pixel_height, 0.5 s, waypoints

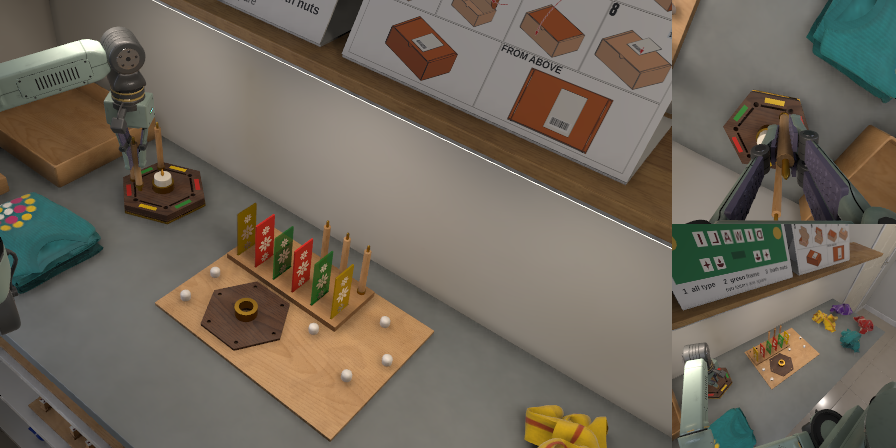R -338 881 1177, 0 100 0, -100 0 8, 11. Base. Camera 1025, 6 66 75, 100 -9 0

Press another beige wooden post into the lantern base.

R130165117500500501489 B500500500
